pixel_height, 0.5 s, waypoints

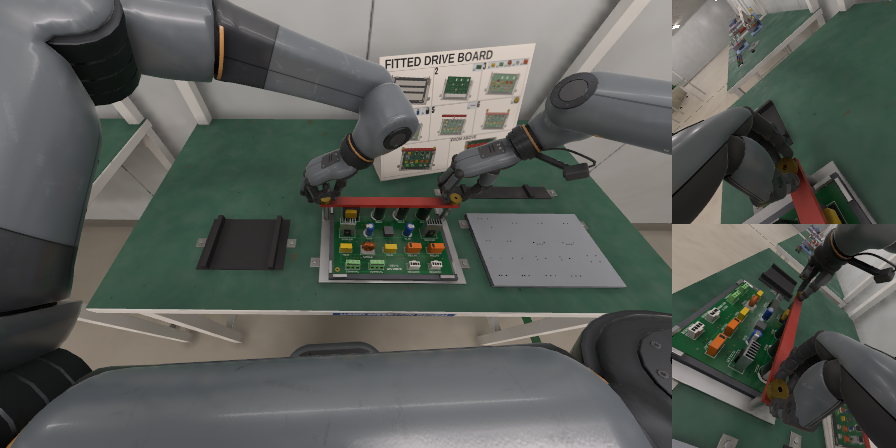R 275 392 339, -1 100 0, -99 -1 13, 17, tips 16 29 123, 25 66 125, 6 60 123, -14 42 57. L -24 390 340, 0 100 0, 100 0 -3, 18, tips 17 -30 123, 25 -65 124, 6 -65 124, -14 -43 56. Base. Head -3 56. Camera 475, 0 83 56, 100 0 0

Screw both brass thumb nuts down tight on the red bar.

R455195084500481500506t499497500i500504500m500503500r500500500 L324195084500501500485t497470487i499514495m500515494r500500500 B500500500
